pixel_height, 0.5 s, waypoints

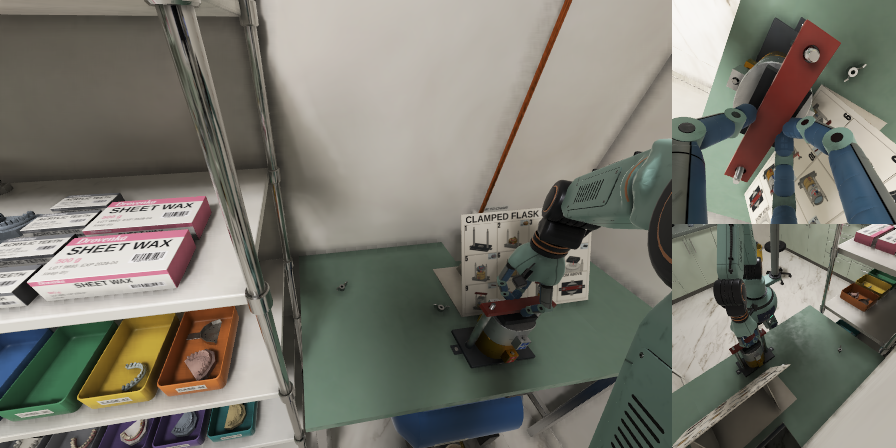R 413 483 366, 0 100 -1, -13 1 99, 17, tips 0 -36 146, 6 3 146, -6 3 146. Base. Camera 663, 0 60 80, 100 0 0

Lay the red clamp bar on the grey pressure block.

R512292188502500499550t500487500i527515500m472515500 B500500500
